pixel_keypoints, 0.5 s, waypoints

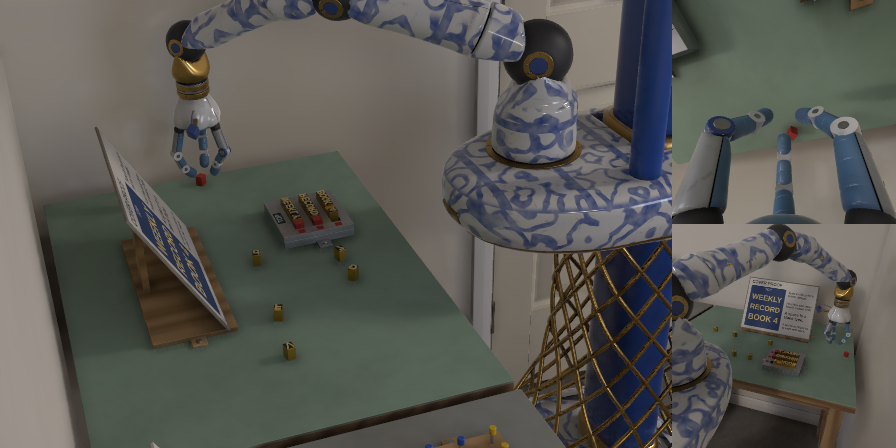R -252 -110 2069, 6 86 51, -89 -19 42, 30, tips 0 -23 147, 20 12 147, -20 12 147. Base. Camera 990, -5 -87 -50

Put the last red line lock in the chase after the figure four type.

R354323504374412503349407503i500500500m500500500 B500500500
